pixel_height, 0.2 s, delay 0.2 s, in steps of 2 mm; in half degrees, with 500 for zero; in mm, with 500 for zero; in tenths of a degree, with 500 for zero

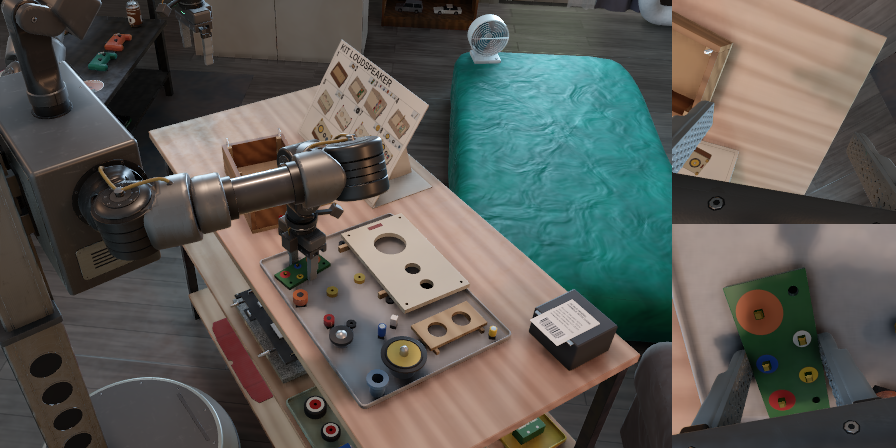R -68 1074 1140, 0 100 0, 66 0 -75, 54. L -346 789 1635, 0 100 0, -58 0 81, 110. Base. Camera 1892, 0 64 77, 100 -1 0

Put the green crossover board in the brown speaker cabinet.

R302259419500500500490 L197050552 B500500500
